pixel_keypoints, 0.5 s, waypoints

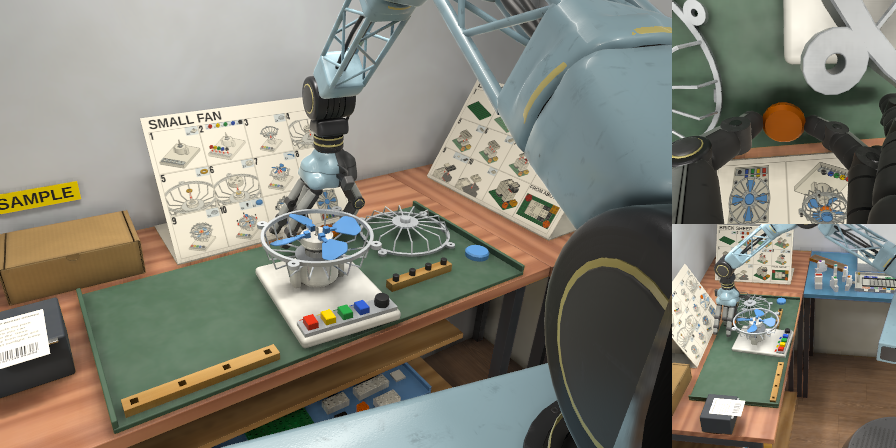R -17 5 1111, -1 88 47, -93 17 -33, 41, tips 0 -34 176, 30 103 173, 0 31 178, -30 108 170. Camera 566, 1 -89 -46

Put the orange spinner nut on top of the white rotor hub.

R491357452501439454481444456t500507498i500495502m500491498r500492504
